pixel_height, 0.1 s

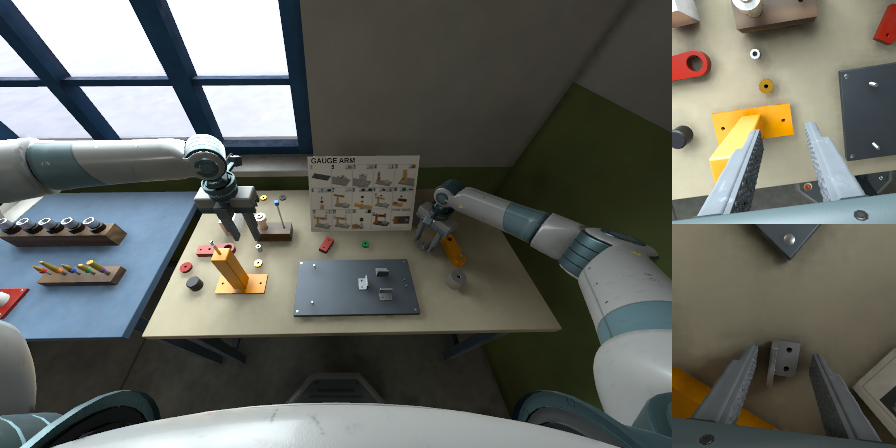R 343 718 502, 0 100 -1, -57 1 82, 56. L -257 515 387, 0 100 0, 100 0 1, 46. Base. Head 0 50. Camera 736, 0 77 64, 100 0 0

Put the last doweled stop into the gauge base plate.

R422244007501500500500 L246235221 B500500500 E500500
